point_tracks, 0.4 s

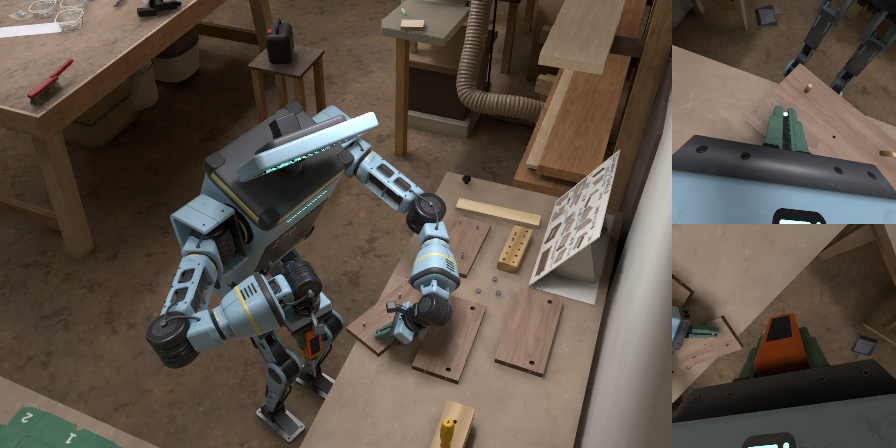R -63 280 1612, 5 74 68, -82 42 -39, 42. L 124 310 1861, -63 41 66, 29 -66 69, 6. Base. Camera 2312, -5 -73 -68
0: (305.2, 306.1, 1.531)
1: (319.7, 332.1, 1.624)
2: (298.4, 344.4, 1.600)
10: (409.5, 319.9, 1.783)
11: (380.4, 329.7, 1.870)
12: (378.1, 336.8, 1.852)
base: (0.000, 0.000, 0.000)

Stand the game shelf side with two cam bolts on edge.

0: (305.2, 305.7, 1.531)
1: (317.9, 332.7, 1.622)
2: (300.1, 343.1, 1.601)
10: (411.5, 320.0, 1.782)
11: (381.6, 331.5, 1.865)
12: (380.1, 337.1, 1.851)
